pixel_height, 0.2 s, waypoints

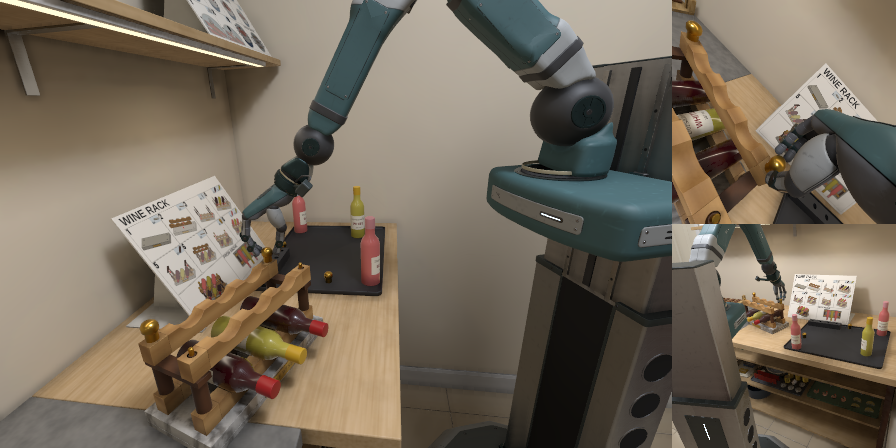R -157 278 639, 1 100 0, -100 1 10, 25, tips 15 27 124, 22 67 125, 4 67 124. Base. Camera 462, -1 34 94, 100 4 0

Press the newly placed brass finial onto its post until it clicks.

R265248185500500500503t500498500i500502500m500502501
